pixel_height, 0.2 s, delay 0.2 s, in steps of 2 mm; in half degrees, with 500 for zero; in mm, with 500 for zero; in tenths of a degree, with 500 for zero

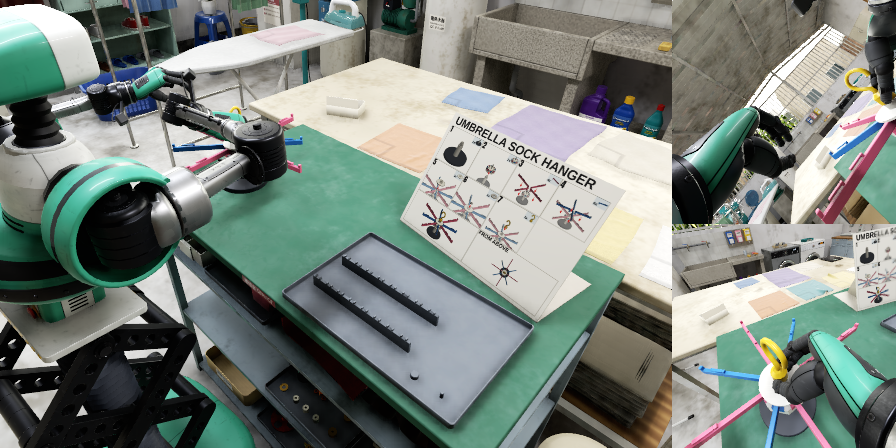R -272 574 1165, -2 74 67, 100 0 2, 19, tips 14 28 124, 24 62 126, 5 62 125, -10 43 56, -22 42 51. L -431 504 1281, 67 52 53, -58 81 -7, 18, tips 15 -30 125, 24 -63 125, 6 -63 125, -10 -40 66, -21 -39 60. Base. Camera 1578, 0 61 80, 100 0 0

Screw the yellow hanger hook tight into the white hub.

R237133501500515500485t510531488i497481492m501487494r500500500l500500500 L185092537500500500499t500500500r500500500l500500500 B500500500
